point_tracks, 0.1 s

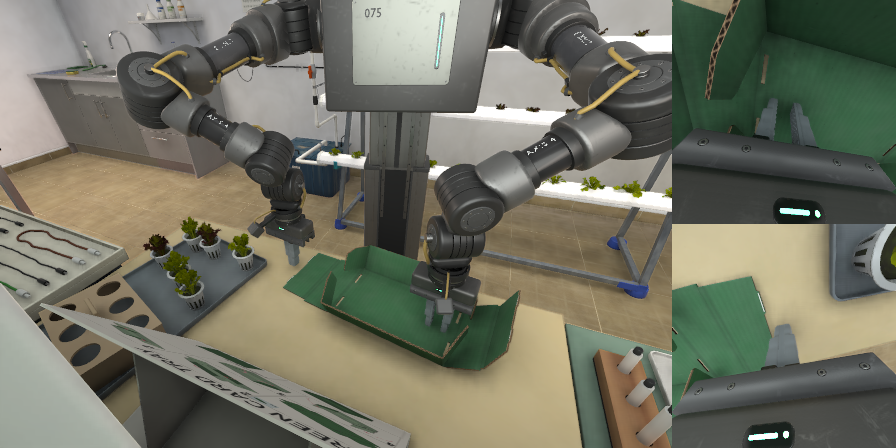R -105 88 792, 4 84 55, -85 -26 46, 0. L 200 193 631, 4 83 55, -84 -26 46, 20. Base. Camera 533, -4 -83 -55
0: (286.9, 217.8, 0.727)
1: (296.0, 259.9, 0.788)
2: (289.6, 257.4, 0.797)
10: (445.3, 275.7, 0.565)
11: (426.4, 316.7, 0.641)
12: (446.4, 324.9, 0.622)
base: (0.000, 0.000, 0.000)

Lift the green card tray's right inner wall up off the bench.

0: (287.1, 219.7, 0.726)
1: (296.2, 261.5, 0.788)
2: (289.8, 258.9, 0.797)
10: (444.9, 279.6, 0.570)
11: (426.2, 319.7, 0.645)
12: (446.1, 328.0, 0.627)
